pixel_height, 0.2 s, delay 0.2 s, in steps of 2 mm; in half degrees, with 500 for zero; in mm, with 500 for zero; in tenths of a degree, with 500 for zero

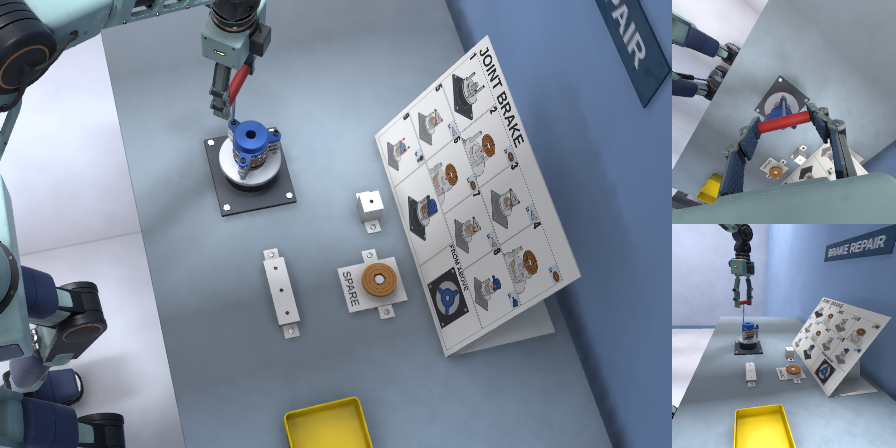R -32 1343 870, 1 100 0, 37 -1 93, 78. Base. Camera 2384, 8 90 43, 100 -9 0

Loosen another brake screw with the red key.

R233085522501536500490
